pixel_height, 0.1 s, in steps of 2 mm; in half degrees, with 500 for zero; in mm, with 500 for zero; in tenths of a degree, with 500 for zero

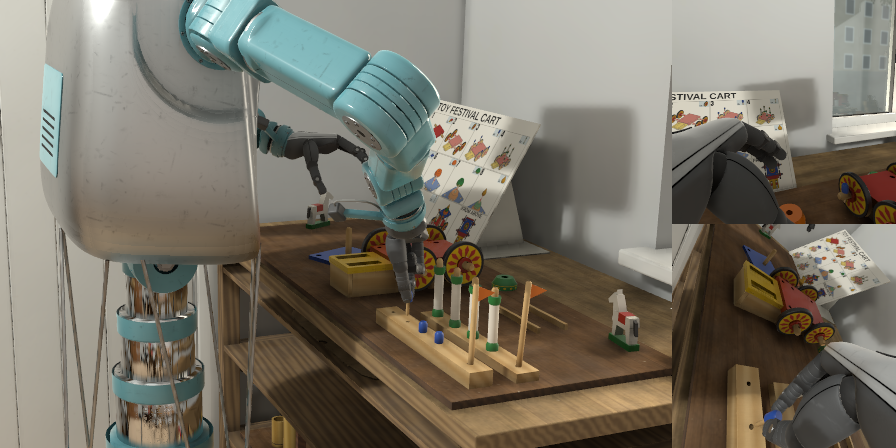R 116 465 1538, 9 100 -3, 30 0 95, 1, tips 15 34 123, 16 57 125, 6 44 64. L 23 384 2020, 52 65 -56, -85 34 -40, 89, tips 15 5 124, 21 -98 125, 4 -99 125. Base. Camera 1307, 0 23 97, 100 -2 0

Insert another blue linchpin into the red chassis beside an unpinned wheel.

R405269433499504501499t502512496i502488495m500500498 L344176462500500500499t500500500i500499500m500499500 B500500500
